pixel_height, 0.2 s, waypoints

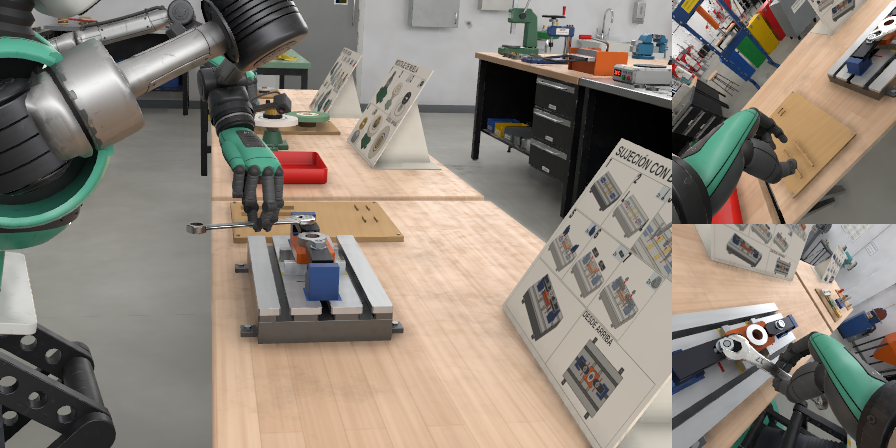R -104 329 1166, -5 100 -9, 60 -4 -80, 12, tips 16 33 124, 23 60 125, 7 60 126, -10 43 56, -22 42 51. L -184 243 1550, 1 100 0, -99 1 12, 17, tips 15 -25 124, 15 -69 125, 6 -43 74, -10 -40 66, -21 -39 60. Base. Camera 437, 1 27 96, 100 -4 0

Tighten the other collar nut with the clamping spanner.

R251219111500500500488t502522492i499487495m499489495r500500500l500500500 L234120194500500500501t500500500i499501500m500500500r500500499l500500500 B500500500
